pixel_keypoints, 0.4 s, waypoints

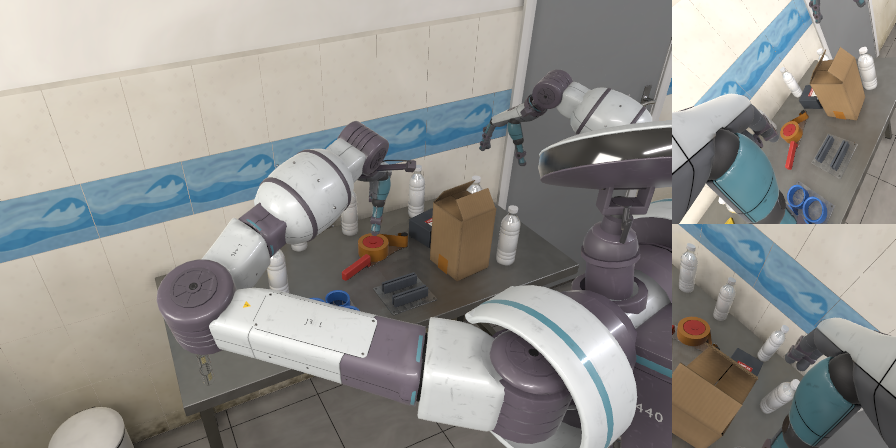R 507 -217 1598, 5 83 55, -57 -43 70, 119, tips 21 -14 152, 30 130 153, 6 130 154. L 103 -30 1256, 5 83 55, -17 55 -81, 85, tips 21 14 152, 21 -129 153, 9 -55 93. Base. Camera 1942, -5 -83 -55

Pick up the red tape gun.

R670337499683404499647381498t500500500i501500500m500500500 L542413498539499496544462501t500500500i500500500m500500501 B499500450
